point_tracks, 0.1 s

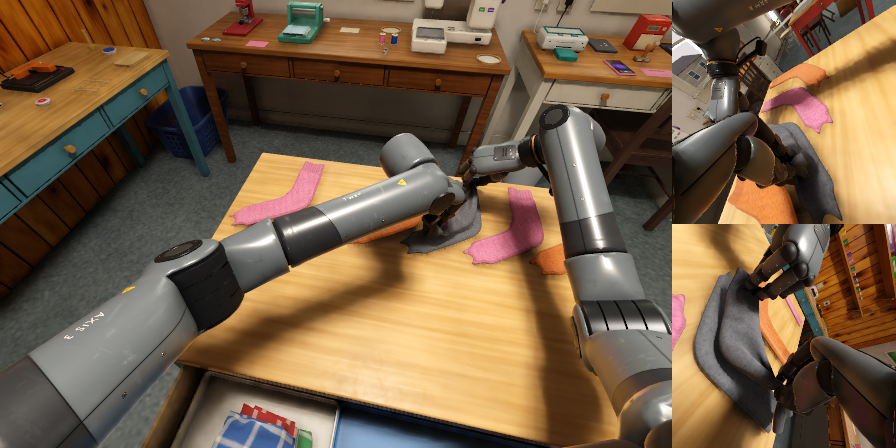R 330 -101 754, 1 29 96, -98 -18 6, 0, tips 17 40 122, 24 57 124, 6 53 123, -14 43 56. L 215 -6 672, 0 58 81, -93 31 -22, 0, tips 16 -36 125, 24 -52 125, 6 -50 126, -14 -43 56. Base. Head -7 49. Camera 679, 0 -66 -75
0: (496.5, 156.4, 0.639)
1: (476.4, 181.8, 0.753)
2: (468.0, 180.4, 0.754)
3: (0.017, 0.040, 0.122)
4: (0.024, 0.057, 0.124)
5: (0.006, 0.053, 0.123)
6: (-0.014, 0.043, 0.056)
10: (452.5, 181.6, 0.574)
11: (431.4, 221.6, 0.670)
12: (439.3, 218.7, 0.674)
13: (0.016, -0.036, 0.125)
14: (0.024, -0.052, 0.125)
15: (0.006, -0.050, 0.126)
16: (-0.014, -0.043, 0.056)
base: (0.000, 0.000, 0.000)
head: (-0.122, 0.850)

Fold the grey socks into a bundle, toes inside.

0: (496.6, 157.0, 0.640)
1: (476.5, 182.3, 0.754)
2: (468.1, 180.9, 0.755)
3: (0.018, 0.045, 0.120)
4: (0.024, 0.051, 0.122)
5: (0.006, 0.052, 0.122)
6: (-0.013, 0.043, 0.056)
10: (453.1, 182.1, 0.574)
11: (431.9, 222.1, 0.670)
12: (439.8, 219.2, 0.674)
13: (0.018, -0.052, 0.120)
14: (0.023, -0.042, 0.122)
15: (0.006, -0.042, 0.122)
16: (-0.013, -0.042, 0.056)
